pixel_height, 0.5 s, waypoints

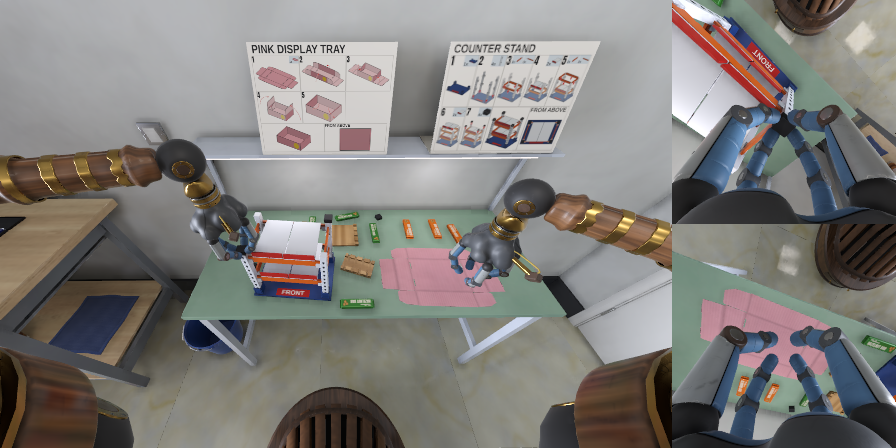R 398 579 359, 0 100 0, -91 0 42, 32, tips 0 -26 179, 26 0 179, 0 26 179, -26 0 179. L -275 510 396, 9 100 2, -7 2 -100, 23, tips 0 21 179, 22 1 179, 2 -22 179, -21 -1 178. Base. Head 0 46. Camera 766, 0 72 70, 100 0 0

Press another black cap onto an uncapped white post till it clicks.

R469271187500500500499t500500500i499500499m500499499r501500500 L239247257499500500507t500504500i503500499m500497499r497500499 B500500500
